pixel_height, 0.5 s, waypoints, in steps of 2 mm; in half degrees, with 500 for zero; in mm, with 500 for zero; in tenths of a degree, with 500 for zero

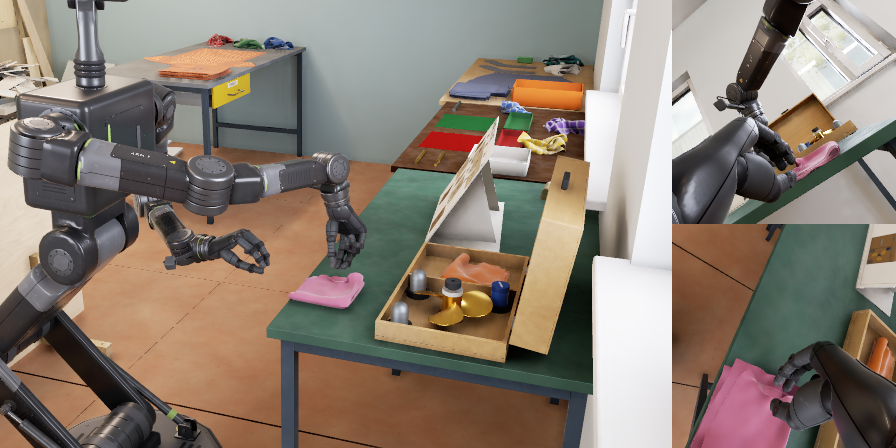R 16 702 1579, -11 86 -50, 54 48 69, 15, tips 15 32 124, 24 62 125, 6 62 126, -10 40 66, -22 39 60. L -161 720 1593, 81 47 -35, -43 88 19, 6, tips 15 -37 124, 23 -57 125, 6 -58 126, -10 -41 66, -21 -39 60. Base. Camera 1556, 1 36 93, 100 -2 0

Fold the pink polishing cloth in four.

R343249444525488501499t500500500i500499500m500501500r500500500l500500500 L260264418500500500501t500500500i500500500m500500500r500500500l501500499 B500500500
